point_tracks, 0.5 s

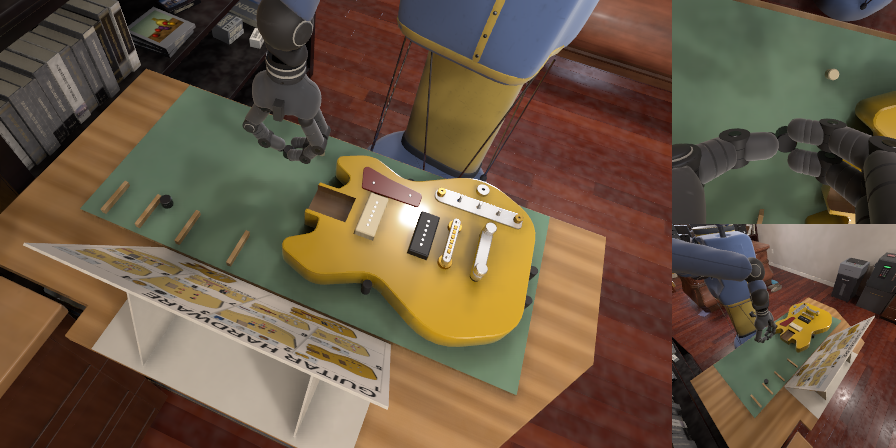R -89 -137 834, -8 52 85, 97 24 -6, 7, tips 0 -17 158, 15 12 161, -15 15 161. Base. Camera 716, 8 -52 -85
0: (285.8, 99.7, 0.733)
1: (279.6, 147.1, 0.835)
2: (293.8, 150.5, 0.834)
3: (0.000, -0.017, 0.158)
4: (0.015, 0.012, 0.161)
5: (-0.015, 0.015, 0.161)
base: (0.000, 0.000, 0.000)

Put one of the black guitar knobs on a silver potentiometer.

0: (360.6, 104.8, 0.693)
1: (348.5, 156.0, 0.794)
2: (359.6, 154.6, 0.796)
3: (0.000, -0.009, 0.154)
4: (0.015, 0.005, 0.156)
5: (-0.015, 0.005, 0.156)
